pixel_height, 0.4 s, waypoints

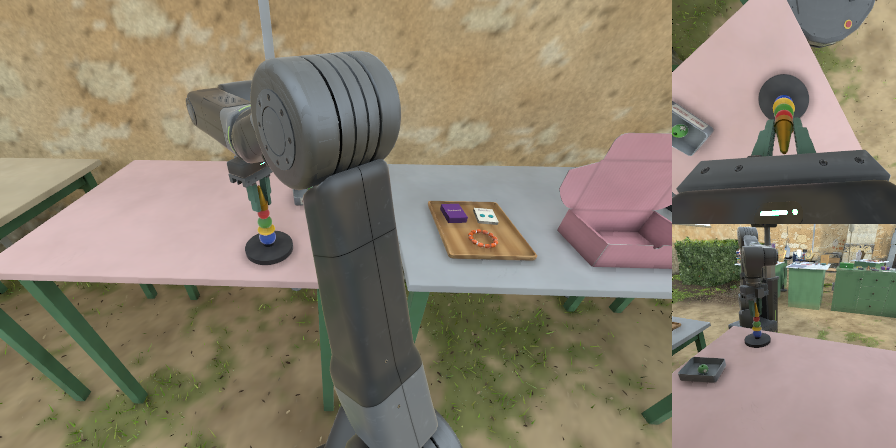R -176 366 581, -1 100 0, -51 0 -86, 25. Base. Camera 510, 0 59 80, 100 0 0

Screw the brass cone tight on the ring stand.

R261202144500500500515 B501499500
